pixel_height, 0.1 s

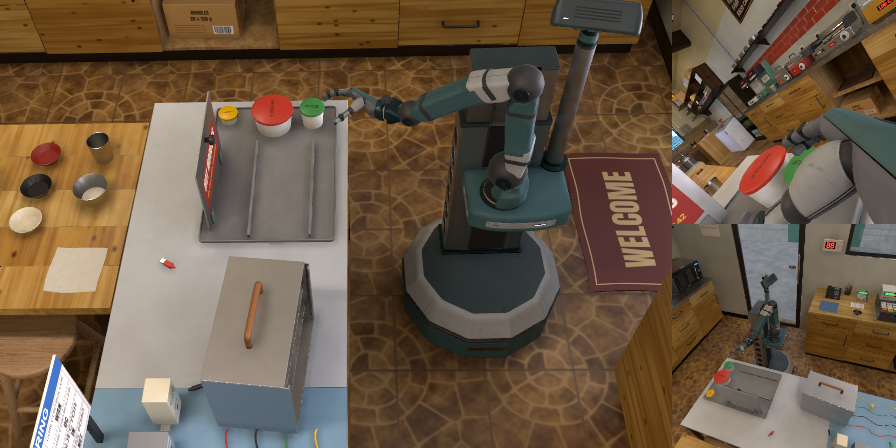R -68 1648 1656, -94 15 -30, -30 0 95, 95, tips 15 -8 124, 21 102 125, 4 102 125. Base. Camera 1775, -3 80 60, 100 3 0

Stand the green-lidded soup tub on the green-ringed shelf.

R330107126500499500500t500500500i500500500m500499501 B509500459
